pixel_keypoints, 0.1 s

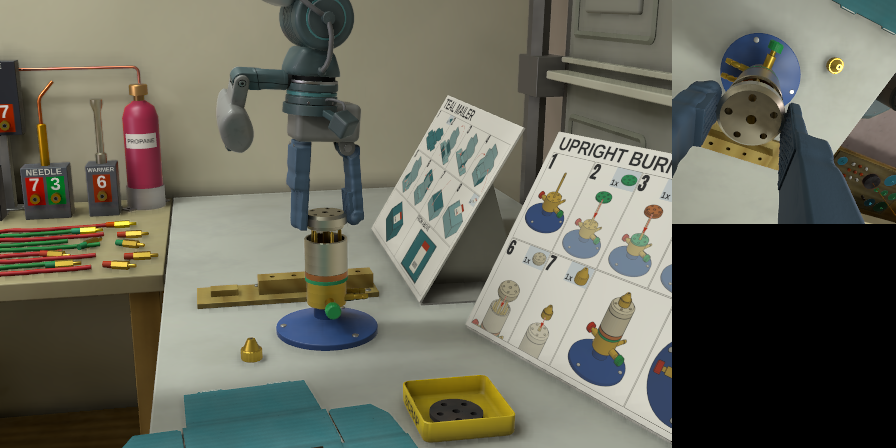R -40 -6 1053, -6 97 23, -94 2 -33, 55. Base. Camera 427, -1 -96 -26

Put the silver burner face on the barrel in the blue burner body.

R473354501493494499444495502
